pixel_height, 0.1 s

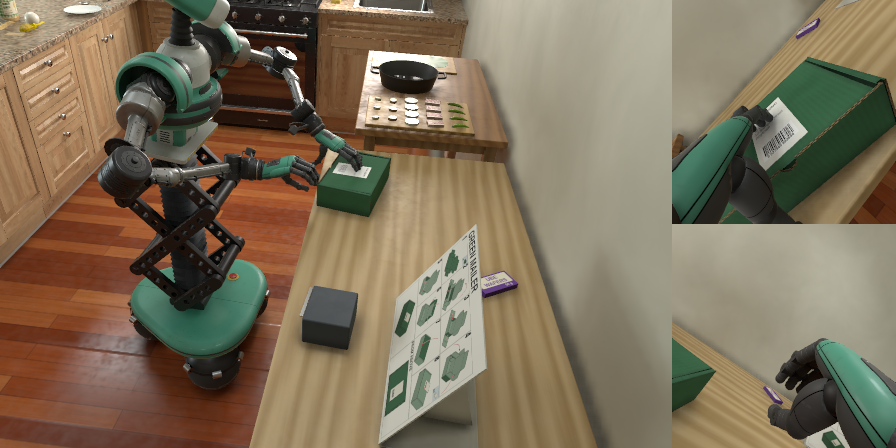R -35 774 1309, 77 64 -4, 63 -77 -3, 27, tips 14 26 124, 21 68 126, 3 67 126, -13 68 122, -28 70 109. L 43 876 1573, 16 98 -8, -87 18 45, 96, tips 16 36 106, 21 -130 107, 4 -131 108, -13 -131 104, -30 -124 85. Base. Camera 935, 3 57 82, 100 -5 0

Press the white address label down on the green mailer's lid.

R309182161500500500501t500500500i500500500m500500500r500500500l500500500 L334169060500499501500t500500500i500500500m500501500r500500500l500499499 B500500500
